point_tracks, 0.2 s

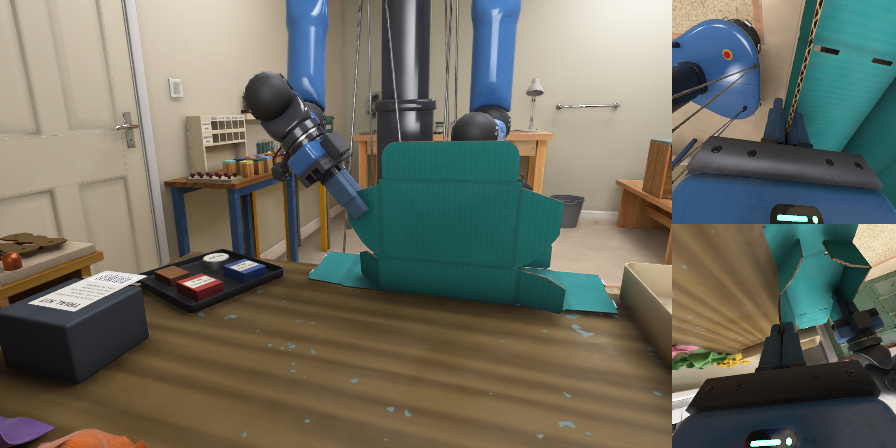R 37 -27 644, 64 77 2, 42 -37 83, 6. L 240 61 760, 1 97 25, -34 24 -91, 7. Base. Camera 288, -2 -97 -26
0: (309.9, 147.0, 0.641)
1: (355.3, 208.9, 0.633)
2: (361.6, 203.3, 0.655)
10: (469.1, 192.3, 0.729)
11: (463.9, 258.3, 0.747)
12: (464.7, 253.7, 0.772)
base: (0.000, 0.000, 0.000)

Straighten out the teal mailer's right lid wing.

0: (306.4, 148.9, 0.631)
1: (356.3, 208.9, 0.633)
2: (359.2, 204.8, 0.650)
10: (468.8, 192.7, 0.729)
11: (464.2, 258.1, 0.751)
12: (464.7, 254.5, 0.769)
